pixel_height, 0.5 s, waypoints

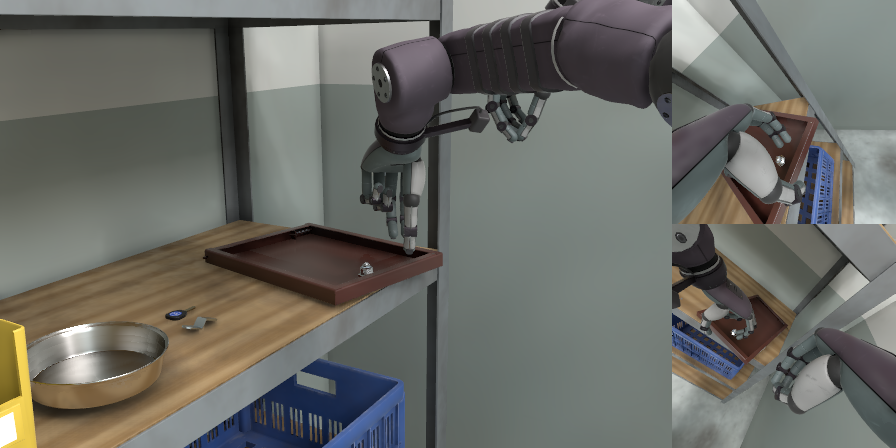R 254 136 1020, 0 100 0, -84 0 55, 0, tips 14 38 138, 21 47 141, 4 45 140, -13 47 136, -27 49 121. L 88 266 956, 0 100 0, 9 0 -100, 59, tips 15 -5 140, 24 -79 140, 6 -79 140, -9 -32 70, -22 -32 62. Camera 341, -1 25 97, 100 2 0

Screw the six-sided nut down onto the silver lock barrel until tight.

R517131205500500500501t501501500i500498499m500500499r500500500l500500500 L445236080500468500501t500501500i500499500m500501500r500500500l500500499
